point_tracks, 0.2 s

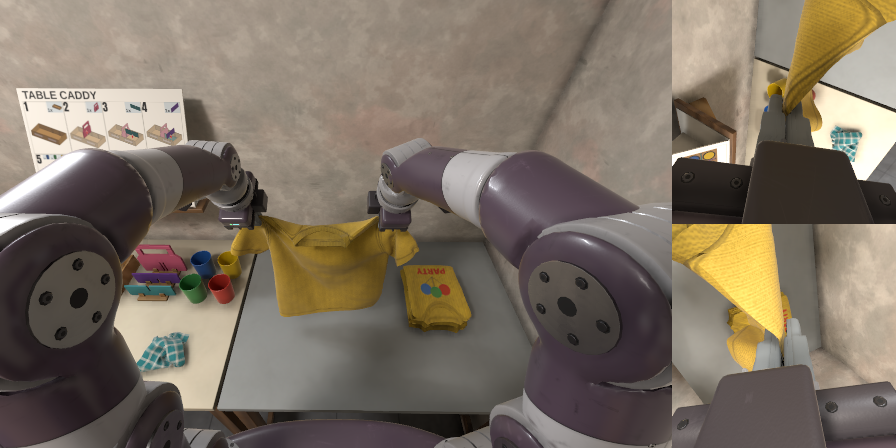R 104 -7 621, 1 32 95, 1 -95 32, 7. L -172 -12 621, 0 31 95, -1 95 -31, 5. Base. Camera 1664, 0 -72 -70
0: (394.8, 196.3, 0.508)
1: (384.7, 225.6, 0.617)
2: (384.1, 213.6, 0.625)
10: (234.5, 194.5, 0.507)
11: (252.4, 223.1, 0.617)
12: (253.6, 211.7, 0.625)
base: (0.000, 0.000, 0.000)

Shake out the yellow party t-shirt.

0: (396.4, 205.6, 0.492)
1: (386.0, 235.6, 0.600)
2: (385.4, 224.1, 0.609)
10: (230.6, 203.2, 0.491)
11: (249.6, 231.9, 0.601)
12: (250.7, 222.6, 0.608)
